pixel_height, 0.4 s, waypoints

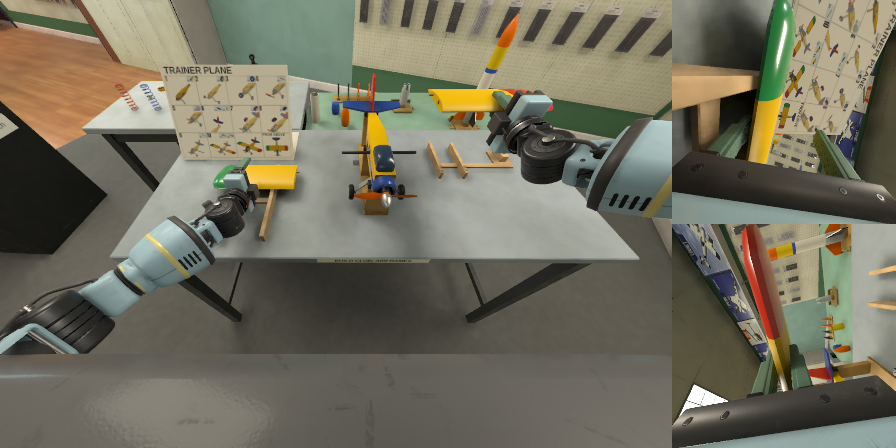R 370 244 539, 0 -1 100, 0 100 1, 17. L -263 461 538, 1 19 98, -1 -98 19, 85. Base. Head 0 53. Camera 523, 0 80 60, 100 0 0

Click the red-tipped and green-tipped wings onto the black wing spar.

R495101279500501500484 L251171059 B500500500
